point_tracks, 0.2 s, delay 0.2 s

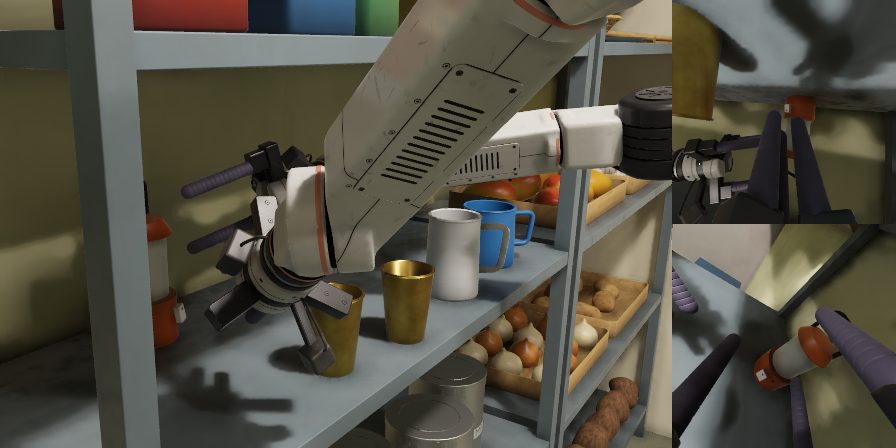R -161 13 841, -81 38 -45, -22 -90 -37, 100. L -105 93 747, -42 40 82, -67 47 -57, 16. Camera 374, 1 -97 -26
0: (285.6, 198.3, 0.896)
1: (217.4, 276.6, 0.863)
2: (189.2, 188.9, 0.819)
10: (277.4, 270.9, 0.649)
11: (226.4, 317.5, 0.737)
12: (251.2, 299.5, 0.757)

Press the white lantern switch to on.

0: (281.6, 200.8, 0.906)
1: (211.9, 276.5, 0.874)
2: (185.7, 189.4, 0.830)
10: (274.3, 268.5, 0.662)
11: (231.7, 311.4, 0.755)
12: (246.3, 303.0, 0.766)
